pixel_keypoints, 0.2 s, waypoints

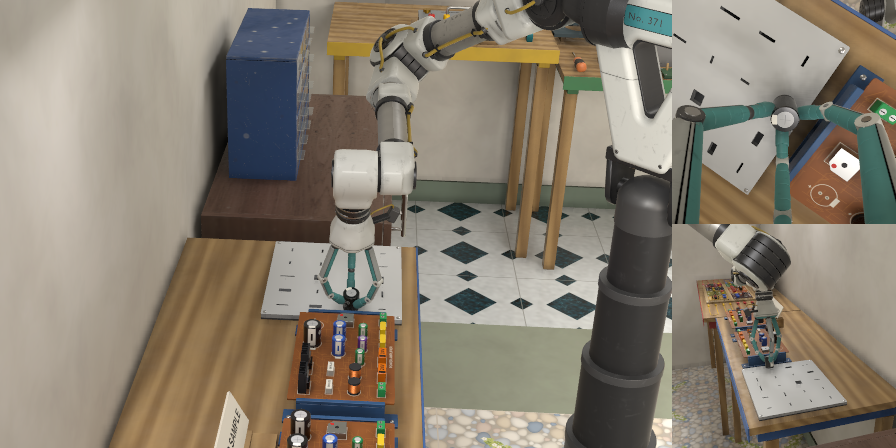R 26 132 1940, -1 74 67, -5 67 -74, 21, tips 0 -17 197, 11 15 199, -14 6 199. Base. Camera 1033, 2 -89 -45

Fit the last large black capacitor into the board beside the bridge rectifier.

R515550485515583497513633489t500538483i455466470m549474469 B500500500
